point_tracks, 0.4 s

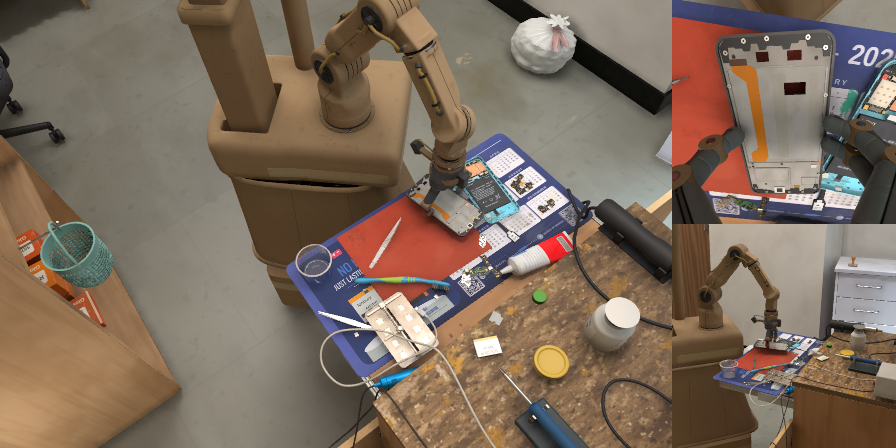R 216 -48 1113, 9 52 85, 72 -62 30, 59, tips 0 -38 116, 10 35 114, -10 35 114. Camera 981, -10 -51 -85
0: (447.2, 162.3, 1.011)
1: (429.1, 211.1, 1.101)
2: (455.2, 187.3, 1.125)
3: (0.000, -0.038, 0.116)
4: (0.010, 0.035, 0.114)
5: (-0.010, 0.035, 0.114)

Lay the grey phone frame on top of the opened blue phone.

0: (459.2, 156.0, 1.013)
1: (441.6, 202.0, 1.106)
2: (464.7, 184.5, 1.123)
3: (0.000, -0.018, 0.110)
4: (0.010, 0.021, 0.111)
5: (-0.010, 0.021, 0.111)
